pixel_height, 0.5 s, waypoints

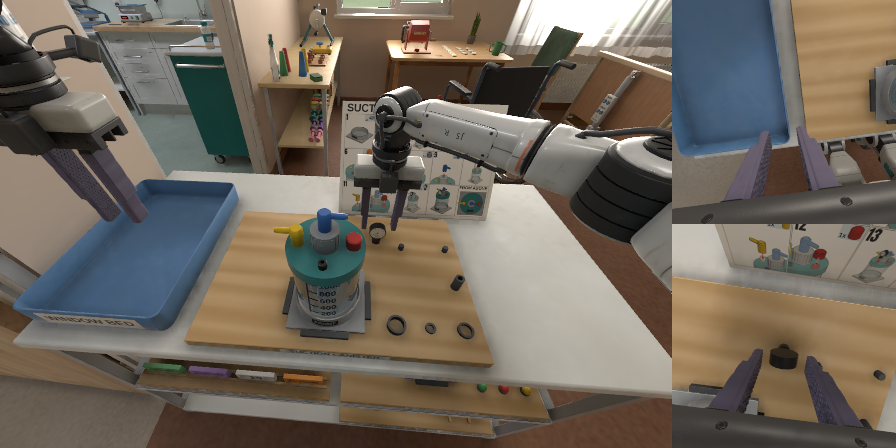R 101 420 423, 0 100 0, 100 0 -8, 57. L -326 261 288, 0 100 0, 100 1 -7, 34. Base. Head 3 45. Camera 506, 0 71 71, 100 0 0

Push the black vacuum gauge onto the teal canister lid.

R376230062500500500500 L122211245 B500500500 E499500
